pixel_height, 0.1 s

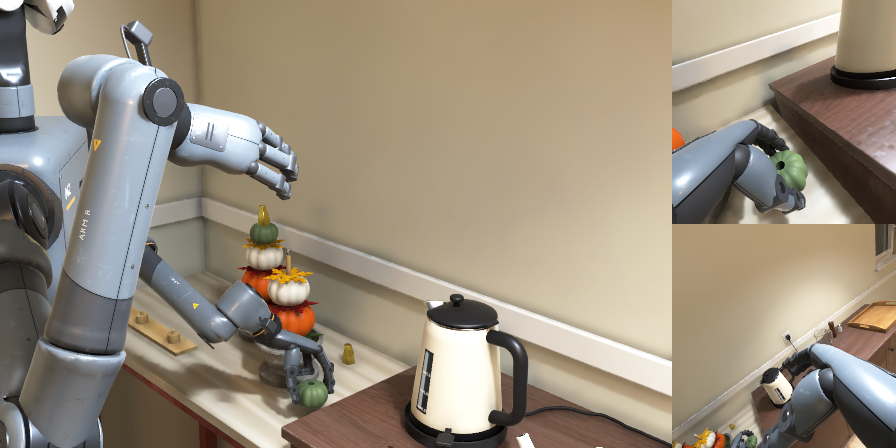R -113 210 943, 1 53 85, 99 10 -8, 96, tips 17 -13 122, 29 106 123, 6 107 125, -18 107 121. L -42 773 1405, 18 94 -29, -82 -1 -57, 57, tips 19 -13 126, 27 -86 126, 6 -88 125, -13 -40 67. Base. Camera 833, 0 29 96, 100 -1 0

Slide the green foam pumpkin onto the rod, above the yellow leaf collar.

R238158622t500500500 L308367108500500500485t501494500i500504500m500502500r500500500 B500500500
